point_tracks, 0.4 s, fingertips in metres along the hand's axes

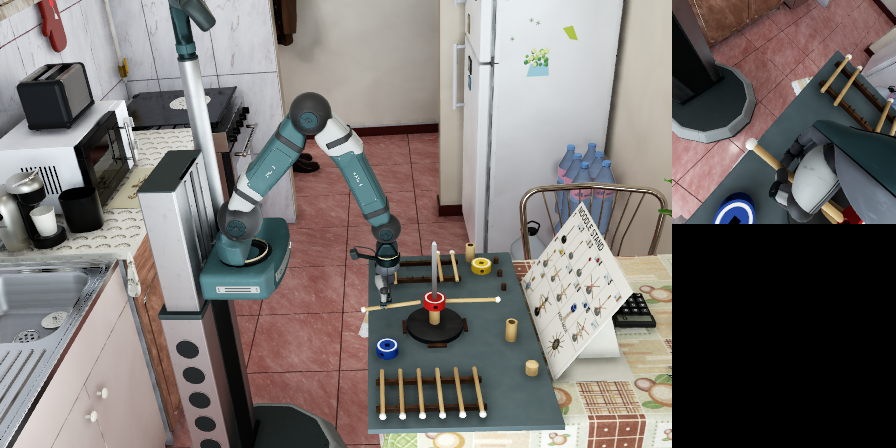R 129 230 1819, 3 99 -12, 10 12 99, 0, tips 18 37 106, 19 55 108, 7 45 63. Base. Camera 1192, -8 -87 -50
0: (381.9, 264.3, 1.833)
1: (383.3, 309.3, 1.809)
2: (383.5, 309.3, 1.828)
3 thumb: (0.018, 0.037, 0.106)
4 index: (0.019, 0.055, 0.108)
5 middle: (0.007, 0.045, 0.063)
base: (0.000, 0.000, 0.000)

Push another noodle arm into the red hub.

0: (386.6, 263.3, 1.830)
1: (388.2, 308.4, 1.805)
2: (388.4, 308.4, 1.825)
3 thumb: (0.021, 0.058, 0.092)
4 index: (0.024, 0.034, 0.092)
